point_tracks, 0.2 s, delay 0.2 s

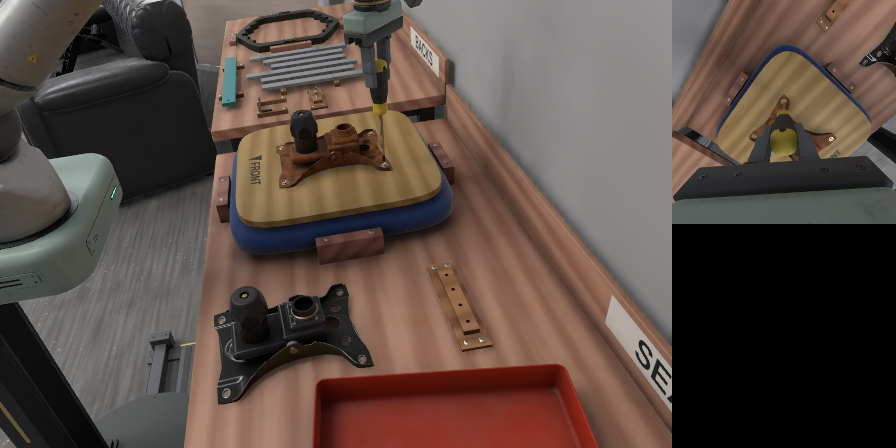R 75 -264 971, 11 81 58, -61 51 -60, 31. Base. Camera 624, -11 -81 -58
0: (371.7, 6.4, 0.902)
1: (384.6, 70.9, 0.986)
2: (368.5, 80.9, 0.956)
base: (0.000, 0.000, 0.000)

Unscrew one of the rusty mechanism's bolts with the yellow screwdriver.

0: (372.7, 5.6, 0.901)
1: (389.1, 74.1, 0.969)
2: (366.0, 76.1, 0.973)
